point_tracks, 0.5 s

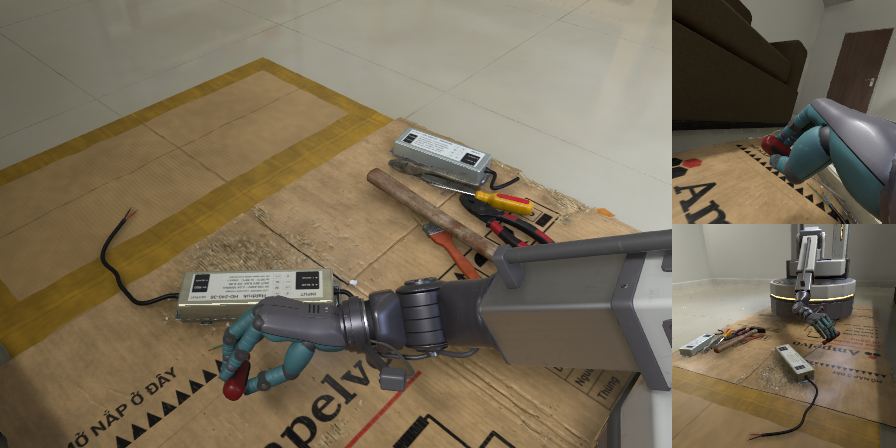R -114 175 618, -69 69 22, -72 -65 -24, 16, tips 15 28 122, 21 59 122, 6 59 123, -13 60 119, -28 56 107. Camera 655, 0 -73 -68
0: (306.6, 306.0, 0.591)
1: (248.3, 382.4, 0.622)
2: (224.5, 364.5, 0.613)
3: (0.015, 0.028, 0.122)
4: (0.021, 0.059, 0.122)
5: (0.006, 0.059, 0.123)
6: (-0.013, 0.060, 0.119)
7: (-0.028, 0.056, 0.107)

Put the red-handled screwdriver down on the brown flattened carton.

0: (290.5, 296.3, 0.587)
1: (242.9, 378.9, 0.620)
2: (227.1, 370.7, 0.615)
3: (0.016, 0.072, 0.098)
4: (0.020, 0.035, 0.112)
5: (0.005, 0.044, 0.116)
6: (-0.012, 0.054, 0.118)
7: (-0.028, 0.056, 0.108)
